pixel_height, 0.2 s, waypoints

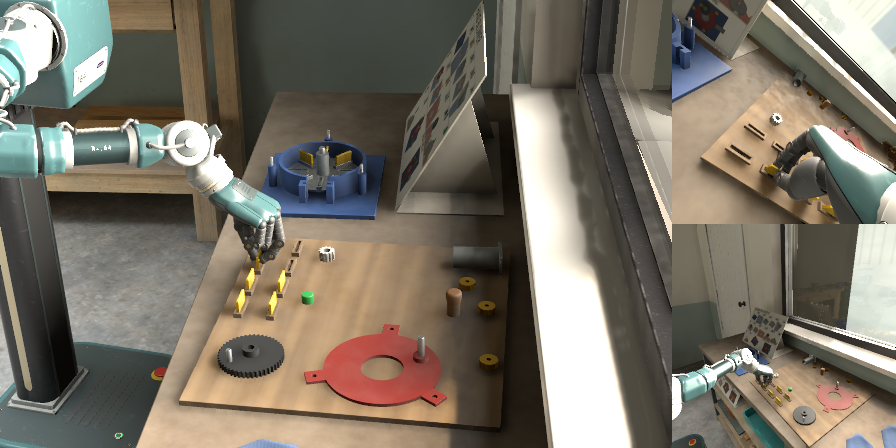R -146 868 1517, 1 100 0, 99 -1 -16, 0, tips 15 39 125, 24 53 126, 7 54 125, -10 40 58, -21 40 53. Base. Camera 906, -1 47 88, 100 3 0

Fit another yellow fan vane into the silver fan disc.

R259244050501495499500t501509497i499495498m500496498r500500500l500501499 B500500500
